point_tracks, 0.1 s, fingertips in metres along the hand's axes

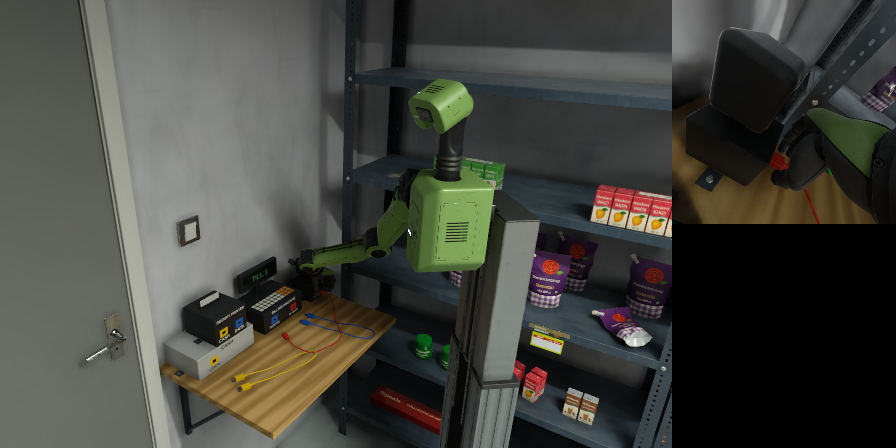R -59 266 2016, -1 90 44, 56 -36 74, 29, tips 15 25 124, 21 69 125, 4 69 125, -13 68 122. Base. Camera 1057, 1 -93 -38
0: (320.3, 263.4, 1.963)
1: (316.8, 291.8, 1.998)
2: (323.9, 286.2, 2.034)
3 thumb: (0.015, 0.025, 0.124)
4 index: (0.021, 0.069, 0.125)
5 middle: (0.004, 0.069, 0.125)
6 ring: (-0.013, 0.068, 0.122)
base: (0.000, 0.000, 0.000)

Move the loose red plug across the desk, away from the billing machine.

0: (321.8, 259.3, 1.944)
1: (318.5, 288.0, 1.981)
2: (326.6, 281.1, 2.022)
3 thumb: (0.015, 0.021, 0.124)
4 index: (0.021, 0.072, 0.125)
5 middle: (0.004, 0.072, 0.125)
6 ring: (-0.013, 0.072, 0.122)
